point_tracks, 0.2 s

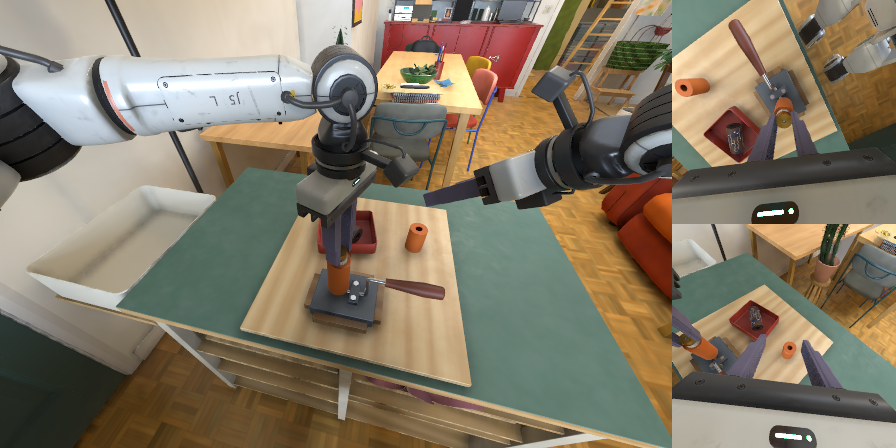R 203 -56 442, -30 8 95, 90 -30 31, 66. L 6 46 425, 0 72 69, -56 58 -60, 27. Base. Camera 505, 0 -72 -69
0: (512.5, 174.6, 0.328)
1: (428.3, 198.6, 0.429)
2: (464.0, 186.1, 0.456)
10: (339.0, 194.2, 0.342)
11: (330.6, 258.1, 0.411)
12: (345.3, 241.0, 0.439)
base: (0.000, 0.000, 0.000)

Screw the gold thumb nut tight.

0: (512.2, 174.7, 0.328)
1: (428.1, 198.7, 0.429)
2: (463.8, 186.1, 0.456)
10: (339.0, 194.2, 0.342)
11: (331.4, 255.7, 0.415)
12: (344.6, 243.1, 0.436)
